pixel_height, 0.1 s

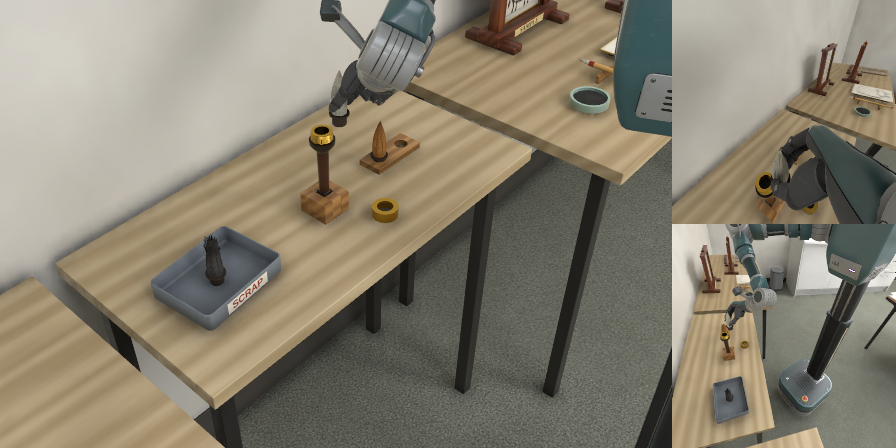R -9 657 1075, -53 81 24, 45 3 89, 19, tips 15 29 124, 24 63 126, 6 63 125, -10 42 56, -22 42 51. Base. Camera 892, -2 65 76, 100 3 0

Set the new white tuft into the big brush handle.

R328096232494500495485t501513497i499492498m500494498r500499501l500500500 B500500500
